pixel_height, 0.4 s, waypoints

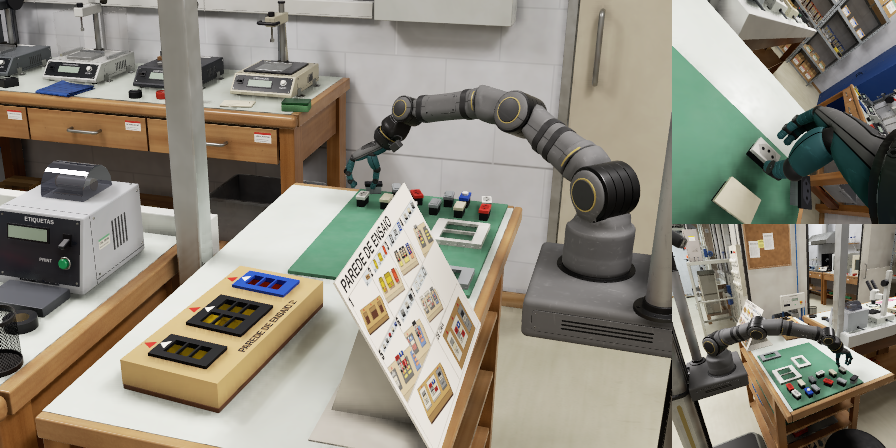R 63 730 2052, 0 100 0, -95 0 31, 35, tips 13 16 104, 18 63 105, 3 64 105. Base. Camera 793, 0 38 93, 100 0 0

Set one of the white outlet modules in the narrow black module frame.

R362191043501500499501t500499500i500500500m500501500 B500500500
